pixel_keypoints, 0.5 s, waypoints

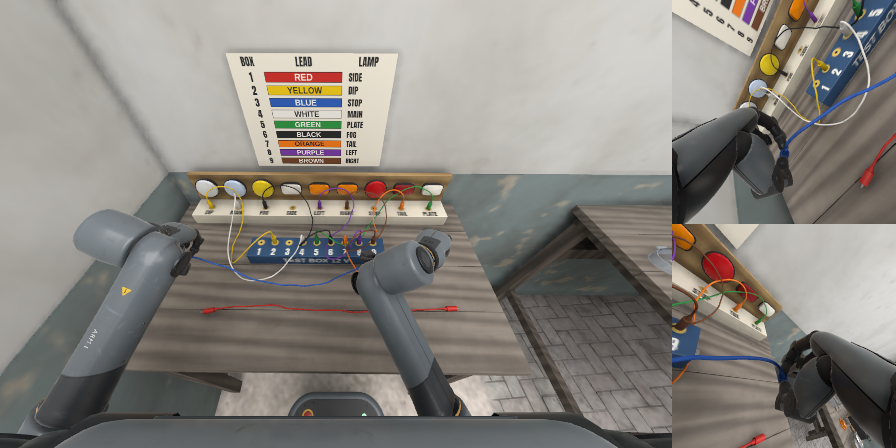R 224 85 547, 37 54 75, 53 -79 31, 0, tips 16 35 107, 25 59 109, 6 45 64, -14 43 56. L -366 86 543, -36 66 66, -12 67 -74, 1, tips 16 -35 107, 25 -59 109, 6 -46 62, -14 -44 55. Base. Head 0 49. Camera 631, 0 -66 -75

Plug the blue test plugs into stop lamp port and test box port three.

R605453530586493559589489553t505519490i498481486m500500500r500500500 L346429571362497548367493537t505480490i498520485m500500500r500500501 B500500500 E501500
